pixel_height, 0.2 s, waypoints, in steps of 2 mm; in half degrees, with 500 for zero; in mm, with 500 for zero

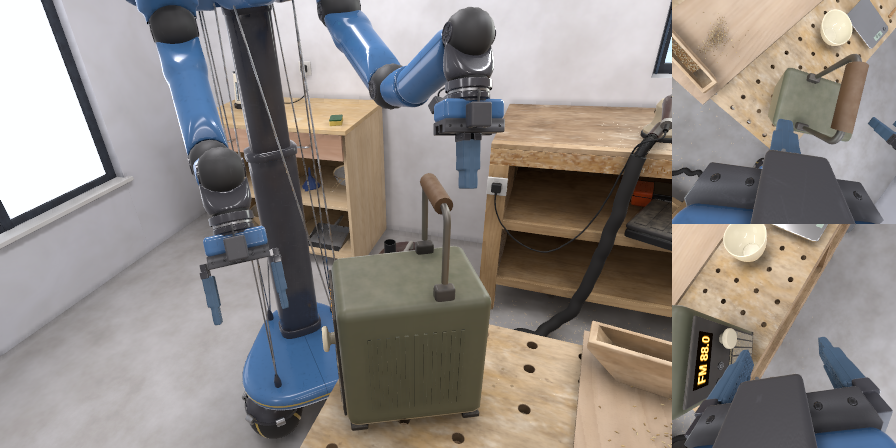R -174 446 538, 15 85 -51, -97 2 -25, 94. L 181 300 633, -6 90 -42, -98 -13 -13, 0. Camera 1578, -4 49 87, 100 9 0

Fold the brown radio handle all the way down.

R254316565484503495500 L466179649487506500500
